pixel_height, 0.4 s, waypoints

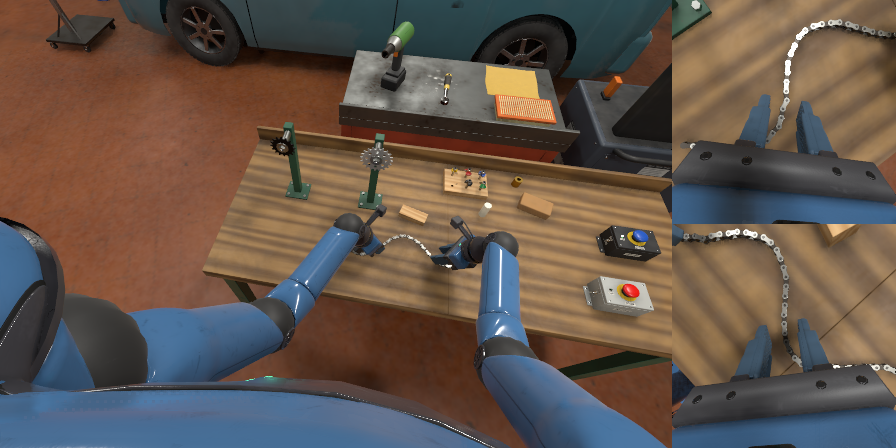R 315 872 440, -35 87 34, 71 0 71, 34. L 122 873 477, 40 87 27, 57 -1 -82, 34. Base. Camera 917, 0 85 53, 100 0 0

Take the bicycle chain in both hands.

R437258020 L374248019501500500500 B500500500
